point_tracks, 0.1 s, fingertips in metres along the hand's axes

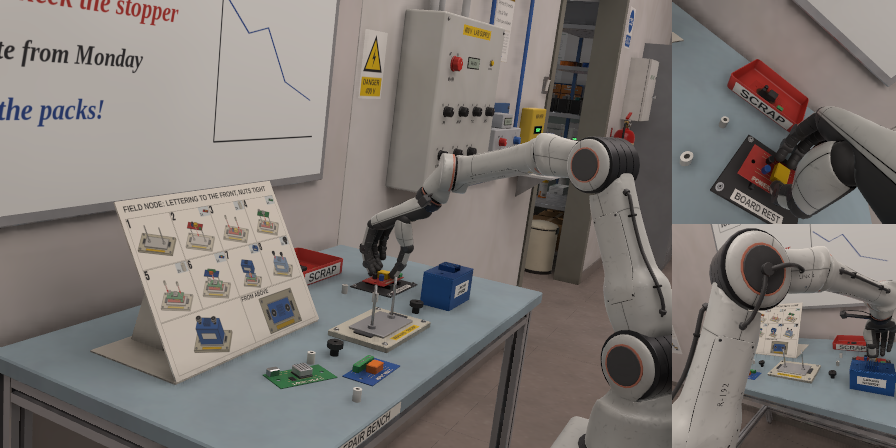R 119 112 1827, -10 97 21, -85 -19 48, 31, tips 19 43 175, 32 96 177, 5 96 176, -18 103 173, -39 106 155. Base. Camera 513, 10 -97 -21
0: (389.7, 221.0, 1.802)
1: (393.6, 271.6, 1.815)
2: (374.8, 266.9, 1.840)
3 thumb: (0.019, 0.043, 0.175)
4 index: (0.032, 0.096, 0.177)
5 middle: (0.005, 0.096, 0.176)
6 ring: (-0.018, 0.103, 0.173)
7 little: (-0.039, 0.106, 0.155)
base: (0.000, 0.000, 0.000)

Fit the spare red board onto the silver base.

0: (389.6, 221.0, 1.802)
1: (389.5, 270.6, 1.820)
2: (378.7, 267.9, 1.834)
3 thumb: (0.021, 0.056, 0.172)
4 index: (0.032, 0.089, 0.175)
5 middle: (0.005, 0.089, 0.173)
